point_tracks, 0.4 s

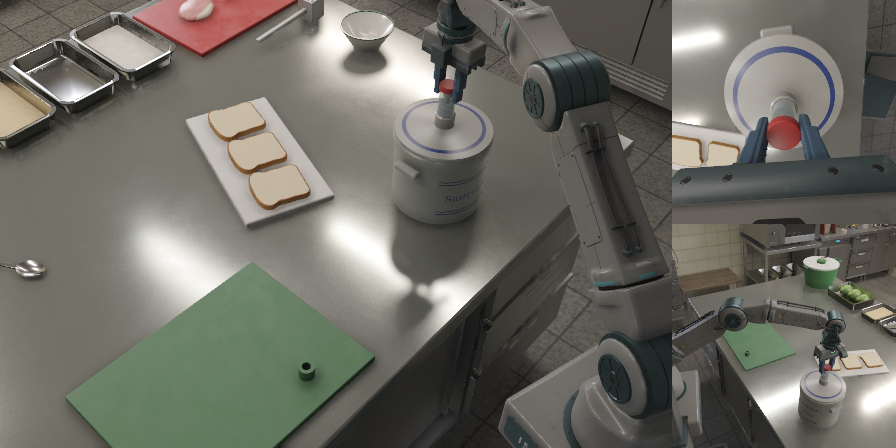R 211 -249 1491, 0 70 71, 68 52 -51, 33. Base. Camera 1159, 0 -70 -71
0: (454.4, 34.1, 1.405)
1: (436.8, 83.7, 1.504)
2: (458.2, 96.1, 1.477)
base: (0.000, 0.000, 0.000)

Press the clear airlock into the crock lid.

0: (454.5, 33.4, 1.403)
1: (430.0, 79.2, 1.511)
2: (465.6, 99.7, 1.466)
